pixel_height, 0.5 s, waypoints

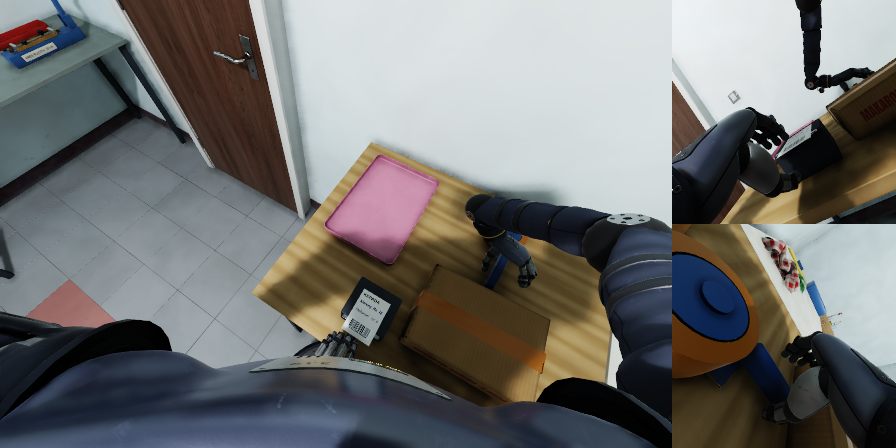R 473 721 256, 3 90 -43, 89 -23 -40, 74, tips 16 2 125, 21 92 125, 4 91 125, -12 93 122, -28 94 108. L 24 676 48, 41 64 65, -35 77 -54, 47, tips 15 -16 124, 21 -78 126, 4 -78 125, -13 -79 121, -28 -81 109. Base. Head 7 60. Camera 758, 0 87 50, 100 0 0

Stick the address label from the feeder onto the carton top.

R523265127502487501501t500499500i500500500m500500500r499500499l500500500 L346352082500500500501t500501500i500500500m500500500r500499500 B500500500
